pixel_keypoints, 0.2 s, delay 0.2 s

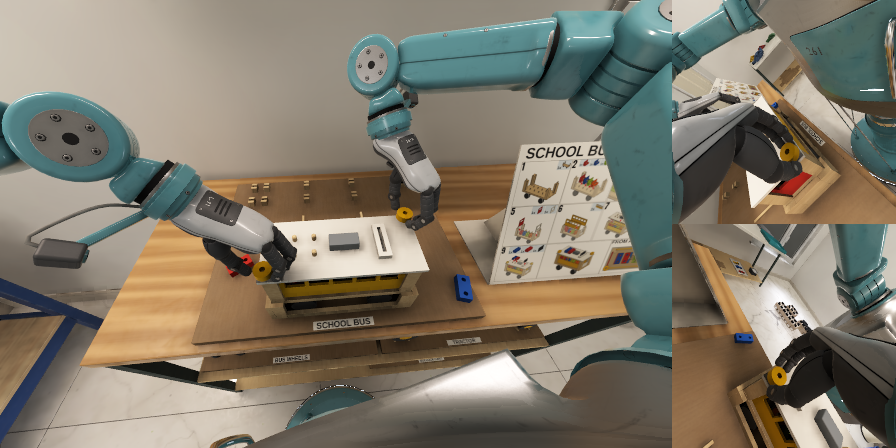R 124 -22 403, 1 66 75, 52 64 -57, 30, tips 15 24 124, 24 70 125, 7 70 125. L -111 67 330, 2 65 76, -100 -1 4, 31, tips 15 -24 124, 24 -70 125, 7 -70 125. Base. Head -16 50. Camera 484, 0 -64 -77

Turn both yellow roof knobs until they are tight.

R586392493555475479580486518t500500500i500499500m500500500 L393486486410579469439556520t500500500i500500500m500501500 B500500500 E501500
